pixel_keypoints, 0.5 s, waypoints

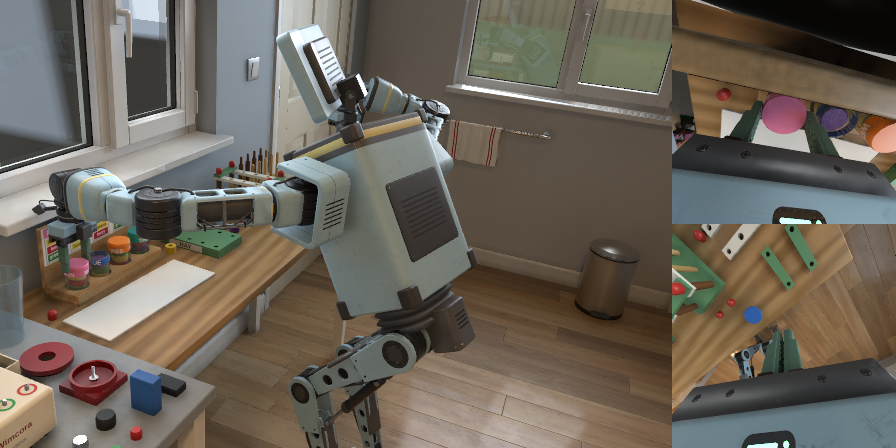R 21 -279 2141, -9 92 39, 74 -20 64, 3. L -652 97 1523, -9 92 39, 37 -33 87, 57. Base. Camera 832, 9 -92 -39

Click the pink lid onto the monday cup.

R507331500501381498508380502 L237493501254549505227569497 B500500500
